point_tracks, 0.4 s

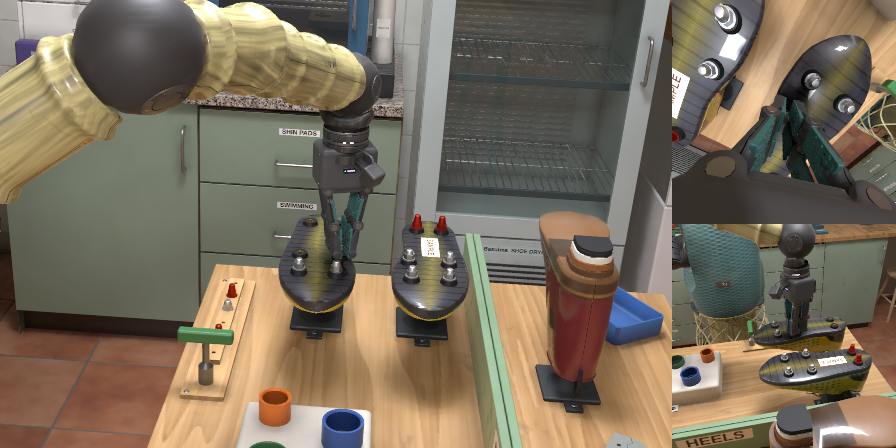R 7 24 1406, -4 91 41, -97 6 -24, 9. Camera 763, 5 -91 -40
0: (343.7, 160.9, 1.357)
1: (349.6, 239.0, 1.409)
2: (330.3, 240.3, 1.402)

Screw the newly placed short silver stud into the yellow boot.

0: (343.9, 160.4, 1.357)
1: (354.8, 238.2, 1.410)
2: (325.4, 240.2, 1.400)
